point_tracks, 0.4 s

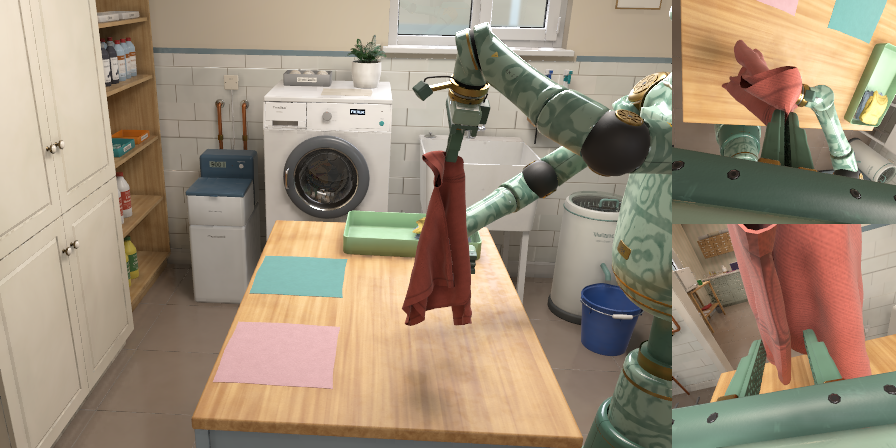R 241 122 1294, -10 47 -88, -99 -5 9, 42. L 219 -133 1183, -10 77 63, 7 -63 78, 3. Base. Camera 778, 1 -93 -36
0: (448.0, 252.1, 1.399)
1: (466.3, 282.5, 1.291)
2: (436.2, 280.9, 1.297)
10: (464.9, 95.9, 1.108)
11: (450.1, 149.6, 1.192)
12: (451.0, 156.0, 1.174)
base: (0.000, 0.000, 0.000)

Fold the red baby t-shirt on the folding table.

0: (448.4, 252.1, 1.399)
1: (458.2, 282.0, 1.292)
2: (444.1, 281.2, 1.295)
10: (464.9, 95.7, 1.108)
11: (450.1, 149.6, 1.192)
12: (450.9, 155.7, 1.175)
